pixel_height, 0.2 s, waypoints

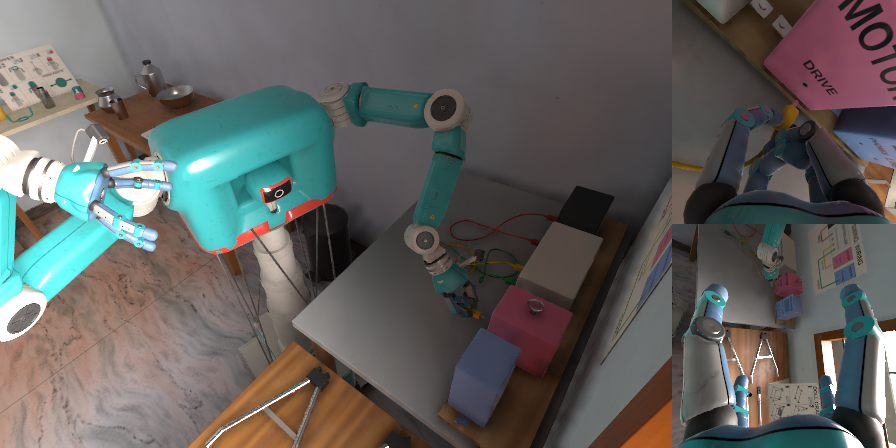R -304 334 452, 84 53 13, 22 -12 -97, 126, tips 0 -73 123, 72 0 123, 0 72 123, -72 0 123. L 248 778 550, 52 73 -44, 55 -68 -48, 0, tips 0 -16 97, 11 0 120, 0 15 74, -11 0 120. Base. Camera 834, -6 65 75, 100 10 0

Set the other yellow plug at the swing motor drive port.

R157207501 L476311055t500492488i483500489m500502505r516500489 B500500500
